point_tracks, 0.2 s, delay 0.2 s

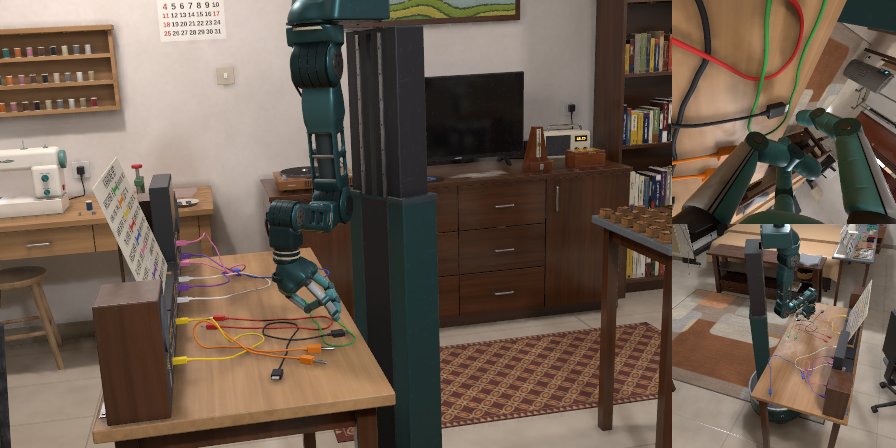R -13 200 1676, 64 76 13, 76 -61 -21, 37, tips 0 29 107, 22 13 152, -22 13 153. Base. Camera 628, -5 -97 -23
0: (293.7, 273.3, 1.660)
1: (319.2, 321.7, 1.682)
2: (338.9, 306.5, 1.670)
3: (0.000, 0.029, 0.107)
4: (0.022, 0.013, 0.152)
5: (-0.022, 0.013, 0.153)
base: (0.000, 0.000, 0.000)

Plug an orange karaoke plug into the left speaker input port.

0: (278.3, 277.5, 1.610)
1: (306.1, 327.8, 1.622)
2: (325.1, 312.5, 1.603)
3: (0.000, 0.029, 0.106)
base: (0.000, 0.000, 0.001)
